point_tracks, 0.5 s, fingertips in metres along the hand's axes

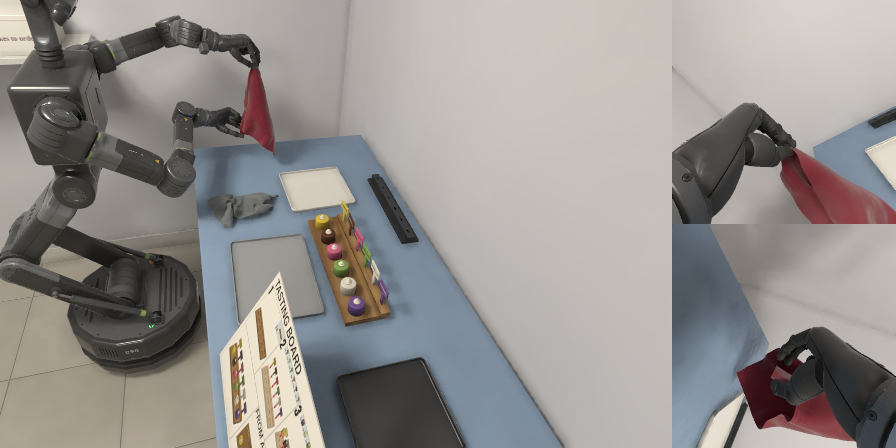R -352 -346 1629, 86 46 22, 15 -64 75, 30, tips 15 25 124, 24 70 125, 6 70 125, -10 40 66, -22 39 60. L -271 -531 1444, 47 53 71, -81 57 11, 0, tips 13 -41 125, 24 -47 125, 6 -51 126, -11 -43 56, -22 -42 51. Base. Camera 1770, 7 -75 -66
0: (212.4, 114.9, 1.603)
1: (239.6, 134.5, 1.610)
2: (243.8, 128.1, 1.648)
3 thumb: (0.015, 0.025, 0.124)
4 index: (0.024, 0.070, 0.125)
5 middle: (0.006, 0.070, 0.125)
6 ring: (-0.010, 0.040, 0.066)
7 little: (-0.022, 0.039, 0.060)
10: (231.0, 34.2, 1.358)
11: (251.5, 66.1, 1.445)
12: (256.2, 62.4, 1.442)
13 thumb: (0.013, -0.041, 0.125)
14 index: (0.024, -0.047, 0.125)
15 middle: (0.006, -0.051, 0.126)
16 ring: (-0.011, -0.043, 0.056)
17 little: (-0.022, -0.042, 0.051)
base: (0.000, 0.000, 0.000)

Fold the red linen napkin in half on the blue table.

0: (212.4, 114.9, 1.603)
1: (240.4, 133.4, 1.617)
2: (243.1, 129.2, 1.641)
3 thumb: (0.015, 0.032, 0.124)
4 index: (0.023, 0.059, 0.126)
5 middle: (0.006, 0.059, 0.125)
6 ring: (-0.010, 0.040, 0.067)
7 little: (-0.021, 0.039, 0.059)
10: (231.0, 34.3, 1.358)
11: (251.6, 66.1, 1.445)
12: (256.3, 62.4, 1.442)
13 thumb: (0.020, -0.078, 0.105)
14 index: (0.018, -0.033, 0.118)
15 middle: (0.004, -0.032, 0.115)
16 ring: (-0.011, -0.043, 0.055)
17 little: (-0.021, -0.041, 0.052)
